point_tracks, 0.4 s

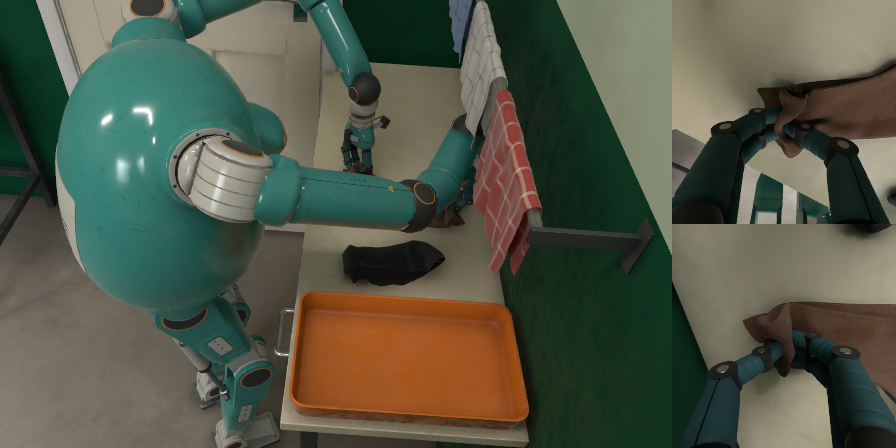R 266 -34 1375, -5 69 73, -100 -7 0, 2, tips 0 -8 142, 12 11 145, -12 12 145. L 52 -139 1447, -5 68 73, 52 64 -57, 0, tips 0 7 142, 12 -8 145, -12 -8 145. Base. Camera 1760, 4 -69 -72
0: (456.3, 171.0, 1.288)
1: (450.9, 209.1, 1.375)
2: (441.8, 208.4, 1.375)
3: (0.000, -0.008, 0.142)
4: (0.012, 0.011, 0.145)
5: (-0.012, 0.012, 0.145)
10: (359.6, 129.4, 1.359)
11: (358.0, 170.0, 1.441)
12: (353.7, 165.3, 1.452)
13: (0.000, 0.007, 0.142)
14: (0.012, -0.008, 0.145)
15: (-0.012, -0.008, 0.145)
base: (0.000, 0.000, 0.000)

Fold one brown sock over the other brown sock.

0: (455.9, 171.5, 1.289)
1: (450.2, 209.5, 1.376)
2: (441.8, 208.9, 1.376)
3: (0.000, 0.007, 0.135)
4: (0.012, -0.002, 0.140)
5: (-0.012, -0.002, 0.139)
10: (364.3, 125.7, 1.335)
11: (361.2, 166.1, 1.421)
12: (356.5, 161.3, 1.431)
13: (0.000, -0.008, 0.134)
14: (0.012, 0.005, 0.139)
15: (-0.012, 0.004, 0.140)
